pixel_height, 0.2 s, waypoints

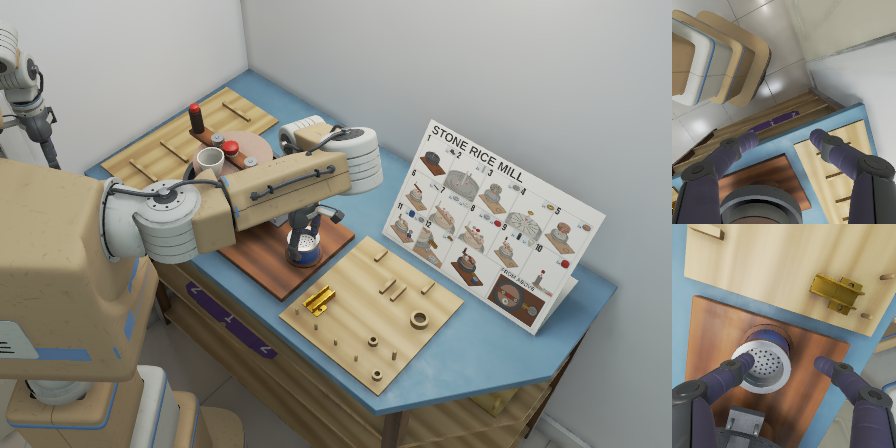R -64 1128 896, 0 100 1, -44 1 -90, 59, tips 0 -38 146, 0 38 147. L -588 975 989, 0 100 0, -45 0 89, 50, tips 0 34 146, 0 -33 147. Base. Camera 1229, 0 77 64, 100 0 0

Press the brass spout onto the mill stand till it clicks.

R309253106501455500489t500503500i500495500 L054162254499500500501t500500500i500500500
